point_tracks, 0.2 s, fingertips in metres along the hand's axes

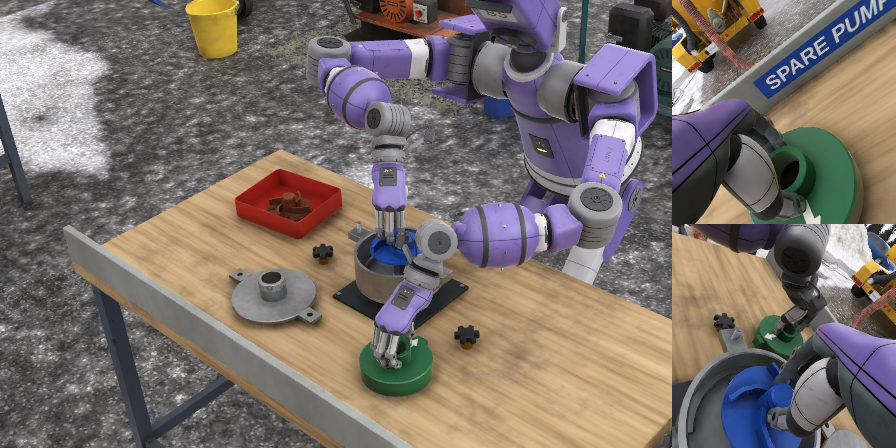R 121 17 1855, 8 83 55, -10 55 -83, 24, tips 14 27 124, 21 66 126, 4 65 126, -13 57 122. L 110 231 1718, 8 83 55, 70 -44 56, 48, tips 15 -15 124, 20 -79 125, 4 -78 126, -13 -71 121. Base. Camera 1200, -8 -83 -55
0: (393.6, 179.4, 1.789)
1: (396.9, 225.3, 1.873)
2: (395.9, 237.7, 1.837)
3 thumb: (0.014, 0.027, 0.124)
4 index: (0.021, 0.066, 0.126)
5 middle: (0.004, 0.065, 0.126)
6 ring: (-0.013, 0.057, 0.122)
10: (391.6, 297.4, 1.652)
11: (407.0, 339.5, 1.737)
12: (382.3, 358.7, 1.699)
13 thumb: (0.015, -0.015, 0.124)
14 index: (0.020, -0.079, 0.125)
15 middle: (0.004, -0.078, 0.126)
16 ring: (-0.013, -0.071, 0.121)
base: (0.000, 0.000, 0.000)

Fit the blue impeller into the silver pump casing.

0: (393.7, 184.9, 1.798)
1: (396.8, 232.4, 1.876)
2: (396.1, 240.7, 1.852)
3 thumb: (0.016, 0.051, 0.116)
4 index: (0.020, 0.049, 0.121)
5 middle: (0.004, 0.055, 0.123)
10: (391.8, 296.3, 1.651)
11: (404.5, 340.5, 1.732)
12: (385.1, 355.5, 1.703)
13 thumb: (0.017, -0.048, 0.115)
14 index: (0.020, -0.058, 0.121)
15 middle: (0.005, -0.065, 0.122)
16 ring: (-0.013, -0.072, 0.121)
